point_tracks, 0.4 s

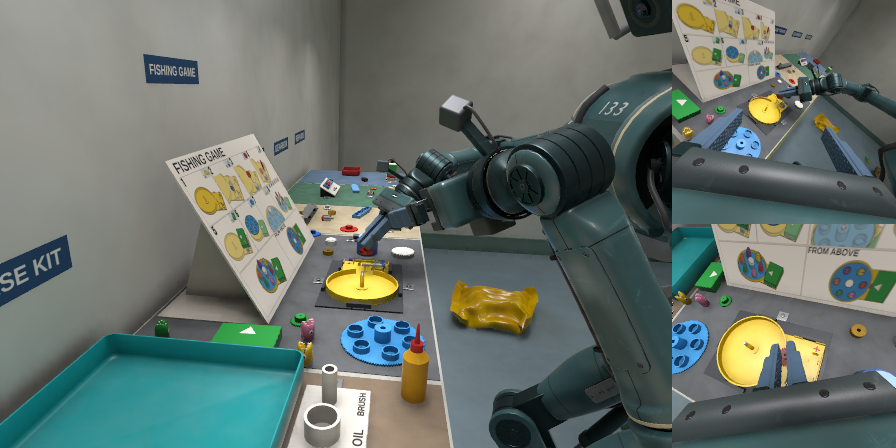R 62 36 896, -68 73 -5, -38 -29 88, 9. L 130 -27 552, -23 7 97, 91 -35 24, 110. Base. Camera 374, 1 -95 -30
0: (404.5, 197.8, 0.902)
1: (368.4, 242.9, 0.883)
2: (362.2, 238.3, 0.908)
10: (492.9, 186.6, 0.436)
11: (480.1, 184.6, 0.568)
12: (392.6, 219.1, 0.536)
base: (0.000, 0.000, 0.000)

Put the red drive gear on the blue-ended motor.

0: (403.7, 206.0, 0.907)
1: (366.8, 250.1, 0.891)
2: (362.4, 246.8, 0.909)
10: (493.2, 186.1, 0.436)
11: (480.3, 184.3, 0.568)
12: (392.9, 218.6, 0.537)
